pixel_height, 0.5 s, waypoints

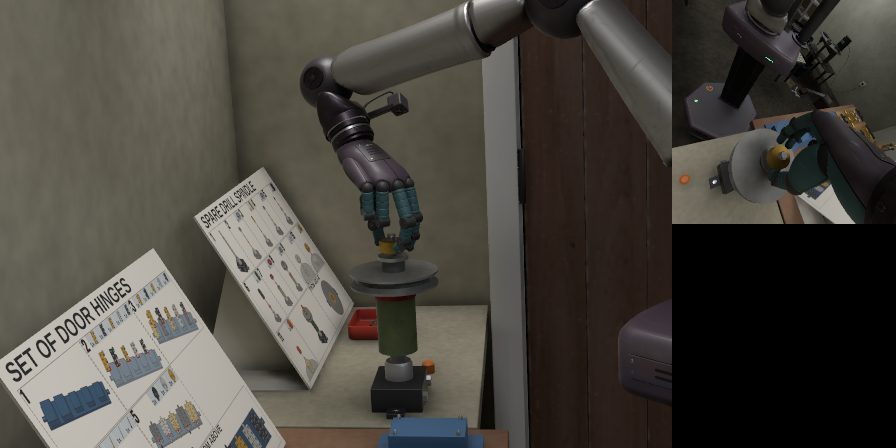R 54 326 1383, 0 100 0, 55 0 -84, 38, tips 15 20 125, 24 73 126, 6 74 125, -10 40 66, -21 39 59. Base. Camera 559, -1 21 98, 100 7 0

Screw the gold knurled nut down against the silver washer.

R391238232500502499488t500506500i500494500m500494500r500500500l499500500 B500500500
